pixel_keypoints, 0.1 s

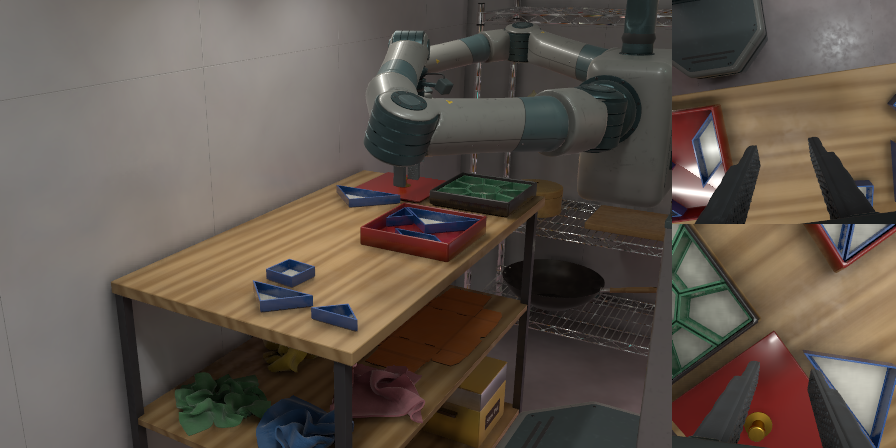R 210 -186 2087, 2 95 32, -97 9 -22, 52. L 146 -97 1535, 1 95 32, -53 28 -80, 53. Base. Camera 637, -1 -95 -33

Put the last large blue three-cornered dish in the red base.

R563343501573404505551408499 L570343500 B500500500
